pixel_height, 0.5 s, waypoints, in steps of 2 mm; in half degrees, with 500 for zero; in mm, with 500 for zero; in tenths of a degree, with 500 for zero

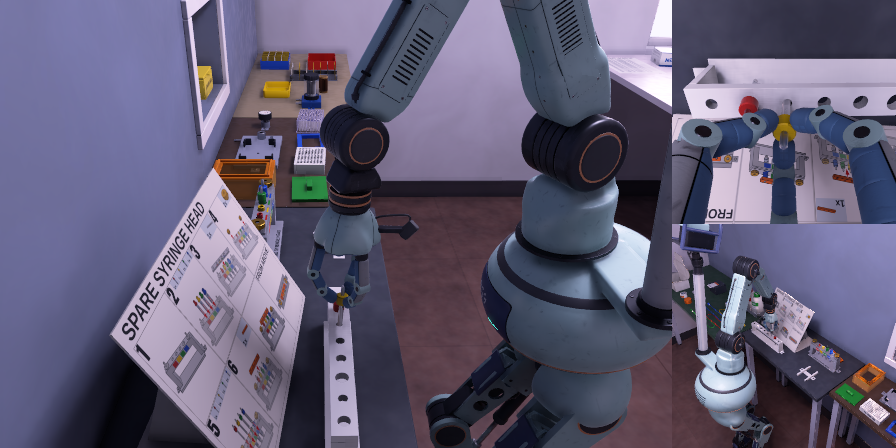R 17 521 697, -4 100 -4, -47 -6 -88, 13, tips 0 -13 146, 12 7 146, -14 8 146. Base. Camera 1452, 1 49 87, 100 -1 0

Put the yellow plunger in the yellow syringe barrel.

R341257496498501503487t500506497i490494495m510495495 B500500500
